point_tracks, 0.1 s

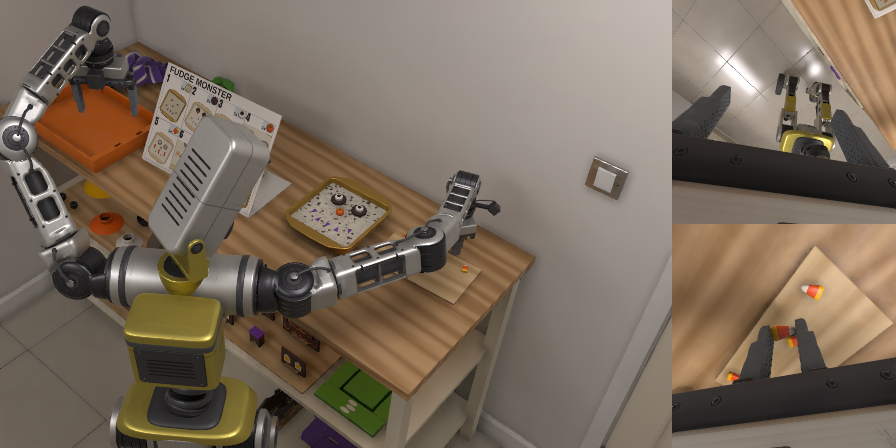R 307 57 2030, -4 73 68, 25 67 -70, 25. L -512 -261 1749, -4 73 68, 100 8 -3, 110. Base. Camera 1477, 4 -73 -68
0: (459.6, 210.8, 1.948)
1: (449.8, 239.0, 2.046)
2: (456.1, 250.9, 2.014)
10: (97.9, 60.1, 1.667)
11: (135.6, 109.0, 1.747)
12: (78.3, 104.7, 1.751)
base: (0.000, 0.000, 0.000)

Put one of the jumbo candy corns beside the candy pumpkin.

0: (444.3, 199.1, 1.937)
1: (436.6, 229.2, 2.032)
2: (439.7, 238.7, 2.006)
10: (97.7, 60.1, 1.667)
11: (135.4, 109.0, 1.748)
12: (78.1, 104.6, 1.751)
